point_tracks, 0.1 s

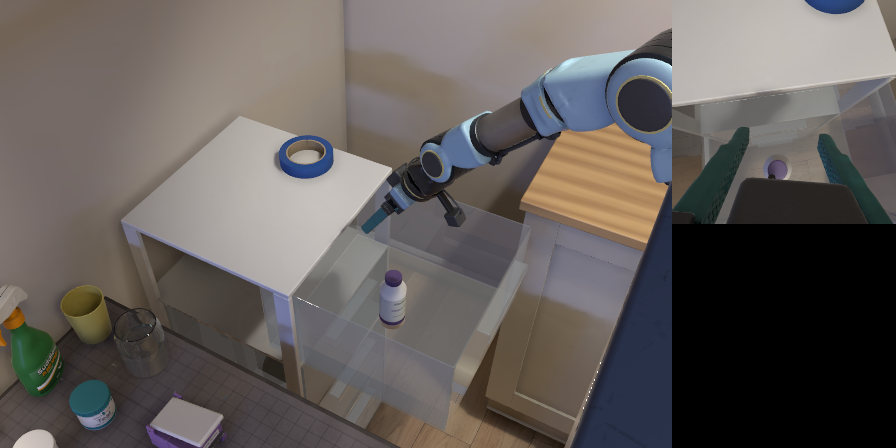R 83 -14 1243, -35 36 86, 70 -51 50, 66. Camera 1796, -3 -71 -70
0: (411.6, 187.9, 1.139)
1: (365.2, 227.4, 1.221)
2: (397.2, 203.0, 1.264)

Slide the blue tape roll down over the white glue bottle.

0: (396.3, 166.8, 1.151)
1: (349.4, 205.6, 1.232)
2: (381.0, 181.9, 1.276)
